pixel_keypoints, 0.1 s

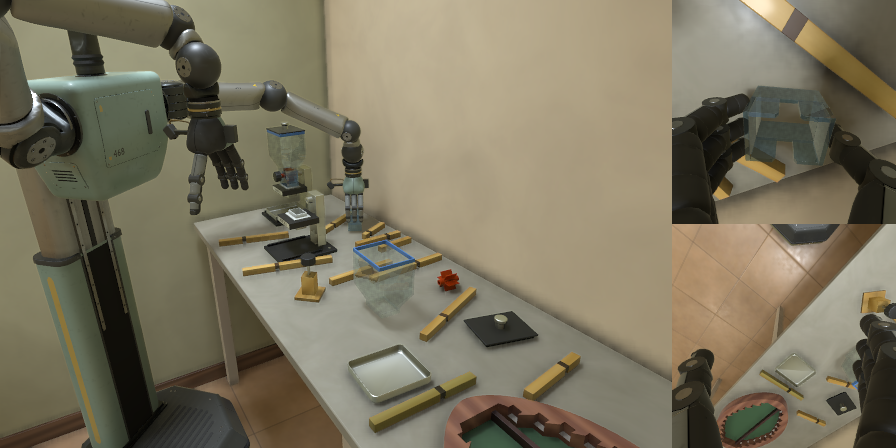R -231 -60 893, 3 93 37, 28 -37 89, 126, tips 0 -75 145, 23 74 147, 0 74 147, -23 74 147. L 69 -36 1698, 5 93 36, 4 -36 93, 65, tips 0 44 145, 23 -38 146, 0 -38 146, -23 -38 146. Base. Camera 1441, -4 -93 -38

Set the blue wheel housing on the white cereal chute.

R372360500359471500398436500 L517433497518475494518485502t500489499i500507499m500506499r500507499 B500500500
